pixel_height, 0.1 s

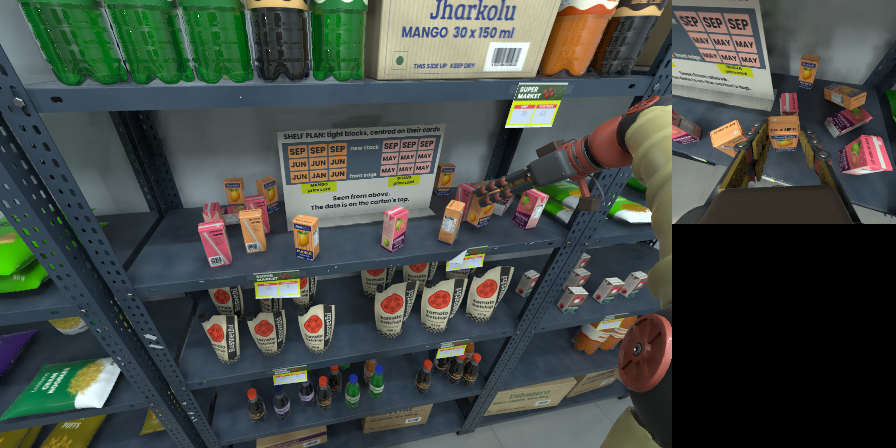R 372 282 582, -31 69 65, 90 0 43, 45. Base. Head -10 32. Camera 397, 0 53 85, 100 0 0

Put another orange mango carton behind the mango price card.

R495189127502501500491 B500500500 E500501
